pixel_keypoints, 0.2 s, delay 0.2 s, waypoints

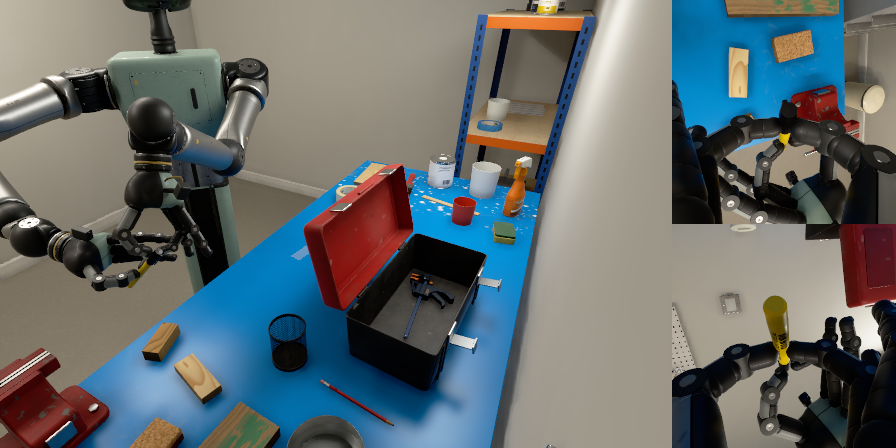R -356 87 702, 95 26 -14, 26 -50 82, 5, tips 0 -13 129, 23 77 145, 0 9 132, -23 77 145. L -318 56 671, -2 100 9, -63 6 -77, 6, tips 0 14 129, 23 -89 140, 0 -9 131, -23 -77 145. Camera 714, 0 -86 -51

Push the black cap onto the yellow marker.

R251543505303575509310566502t500508495i500498501m500488493r500499501 L318444501314547504325545497t500493496i500503501m500511494r500502501
